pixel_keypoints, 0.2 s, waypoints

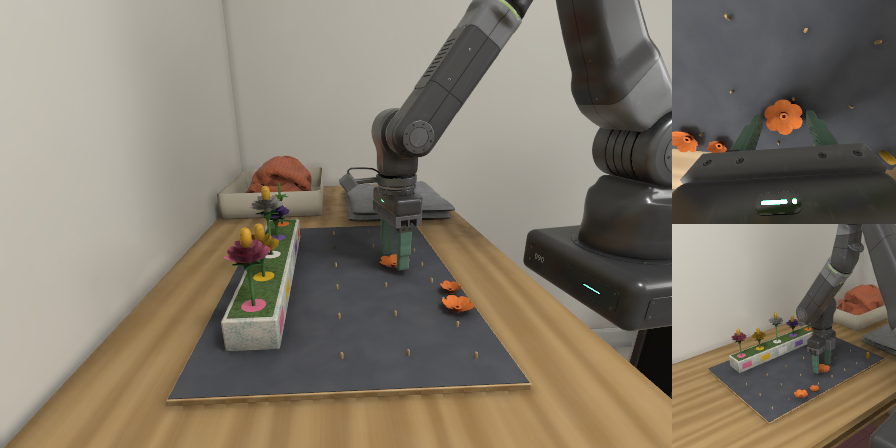R 109 58 671, 3 94 33, -25 -31 92, 63. Camera 309, -3 -95 -33

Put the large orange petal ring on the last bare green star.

R559456503566563503549537503
